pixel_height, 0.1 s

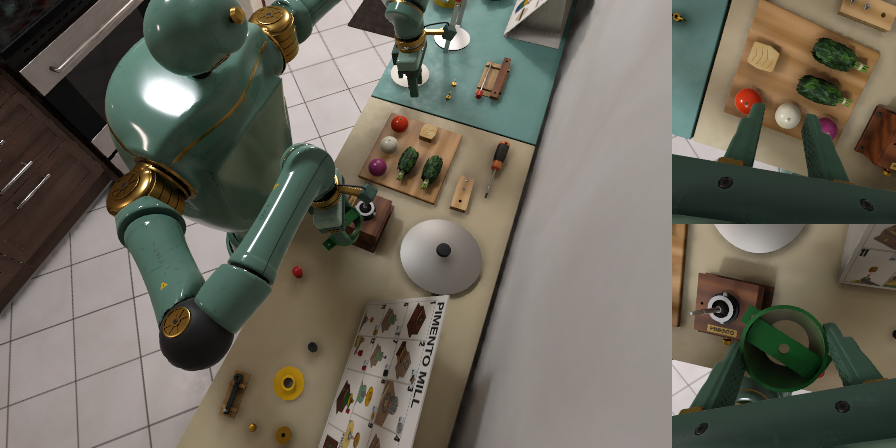R -18 690 339, 26 97 1, 0 2 -100, 71. L 169 701 727, 23 97 -6, -29 1 -96, 36. Base. Camera 940, -5 90 43, 100 5 0

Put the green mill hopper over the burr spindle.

R356194256500480496490 L415085239500500500500 B500500500
